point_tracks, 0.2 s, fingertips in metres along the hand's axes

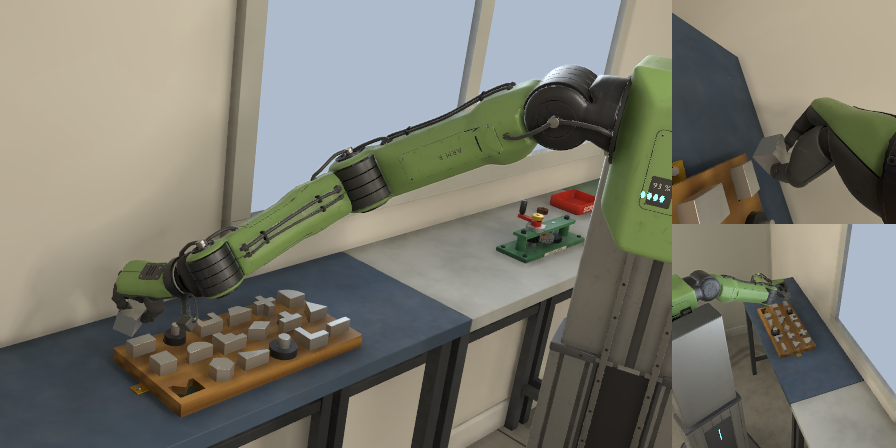R -327 144 1390, -25 56 79, -91 -41 0, 7, tips 16 31 124, 16 61 125, 7 45 62, -10 43 55. Camera 786, 12 -92 -37
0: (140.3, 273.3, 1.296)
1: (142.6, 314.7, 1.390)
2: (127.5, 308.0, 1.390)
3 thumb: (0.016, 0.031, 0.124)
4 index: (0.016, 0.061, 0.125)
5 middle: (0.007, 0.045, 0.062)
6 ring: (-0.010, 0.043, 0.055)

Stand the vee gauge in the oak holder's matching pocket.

0: (143.4, 278.1, 1.275)
1: (152.1, 321.6, 1.368)
2: (141.4, 316.2, 1.371)
3 thumb: (0.018, 0.049, 0.119)
4 index: (0.018, 0.045, 0.119)
